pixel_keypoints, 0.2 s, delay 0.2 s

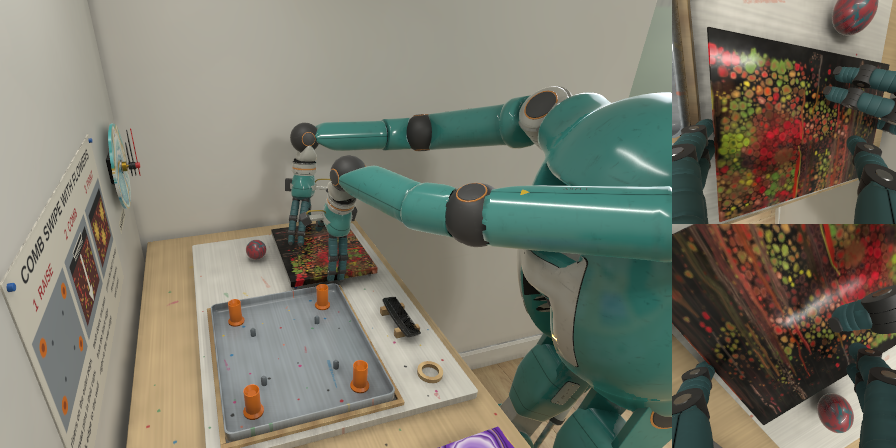R -86 18 1168, -5 96 26, -13 26 -96, 126, tips 0 -79 144, 12 74 147, -12 74 146. L -20 60 1064, -19 68 71, -27 -73 63, 126, tips 0 75 145, 12 -77 145, -12 -78 145. Base. Camera 613, 1 -89 -46

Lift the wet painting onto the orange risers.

R467440498471499495460521501t500509504i500500500m500500500 L500483502483503500498572505i500507503m500508503
